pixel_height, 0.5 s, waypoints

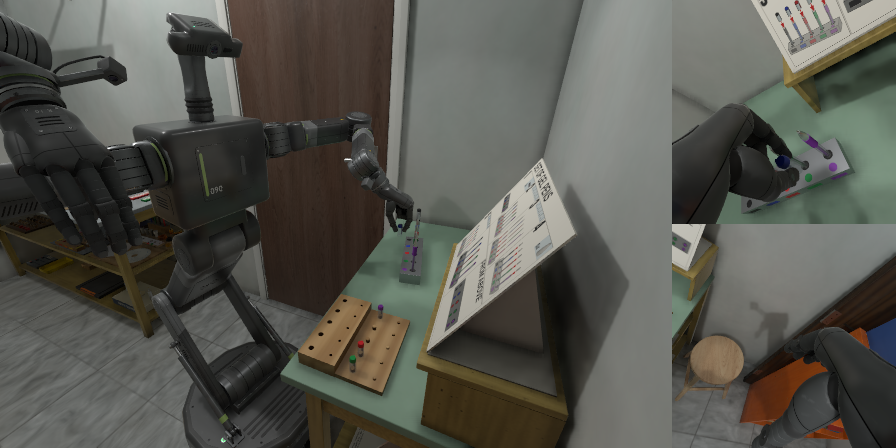R -278 152 340, 0 100 0, 80 0 -61, 96, tips 15 -12 123, 21 106 124, 4 106 125, -13 107 122, -28 104 102. L 187 416 863, 6 100 -1, -98 7 18, 3, tips 15 -34 125, 16 -59 125, 6 -45 65, -10 -42 58, -21 -41 52. Base. Camera 589, -1 42 91, 100 2 0

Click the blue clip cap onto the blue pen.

R107223437 L415205202500509499497t501492498i501507498m500500500r500500500l500500500 B500500500
